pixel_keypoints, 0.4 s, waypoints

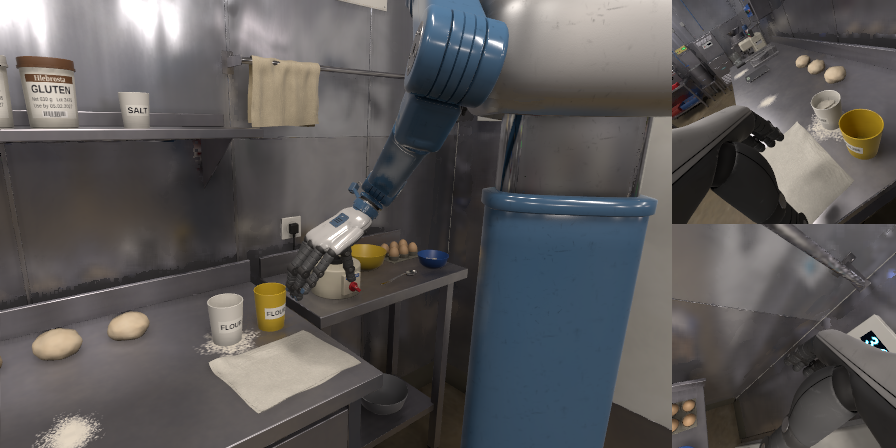R 453 -415 1638, -1 97 24, 13 -24 96, 136, tips 21 -15 175, 30 148 177, 6 149 178, -18 150 173, -40 147 146. L -32 139 1008, -11 93 36, 86 -9 51, 136, tips 21 16 175, 30 -148 177, 6 -149 178, -17 -150 173, -40 -147 146. Camera 1446, 1 -97 -24

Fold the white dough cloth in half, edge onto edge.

done
